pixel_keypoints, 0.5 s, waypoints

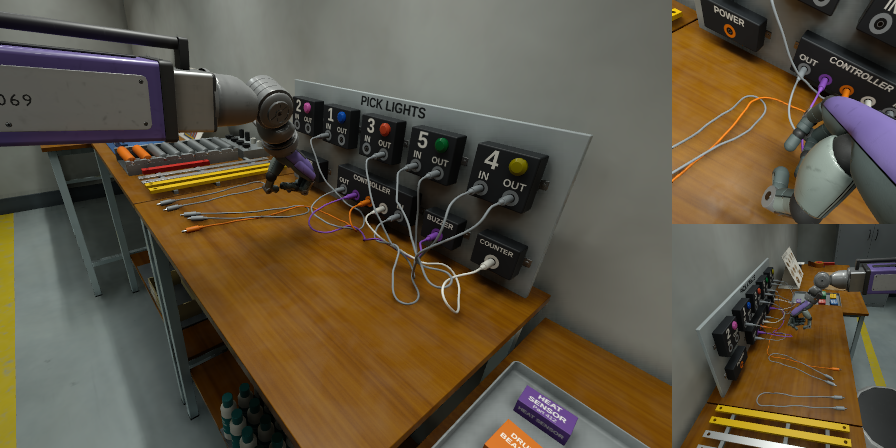R -118 -65 737, -40 75 52, 72 -9 69, 6, tips 17 30 104, 18 66 105, 7 36 87, -9 31 78, -18 33 70. Base. Camera 390, 6 -89 -46

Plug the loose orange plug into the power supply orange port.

R437385543418464504423461513t500500500i500500500m500500500r500500499l500500500
